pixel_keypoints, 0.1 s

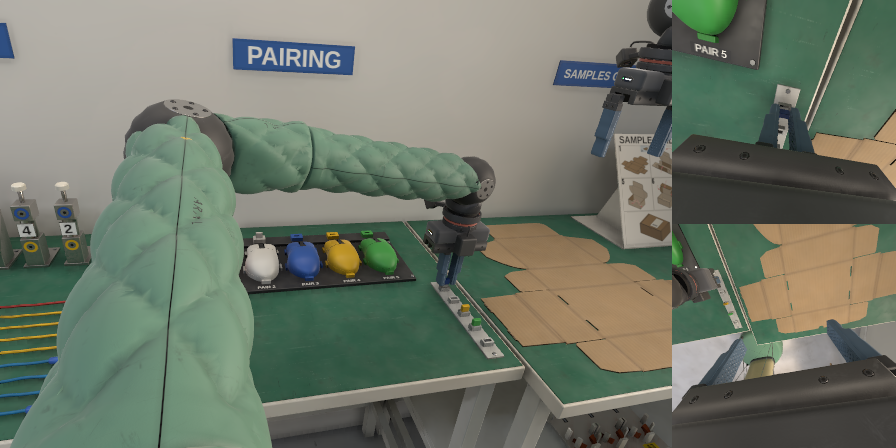R 480 -124 695, -8 89 44, 96 -5 27, 110. L 222 109 854, -8 89 44, 97 -3 25, 14. Base. Camera 494, 8 -89 -45

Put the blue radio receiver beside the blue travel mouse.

R820271500758386500819386500 L617477490609558489600559493 B500500500
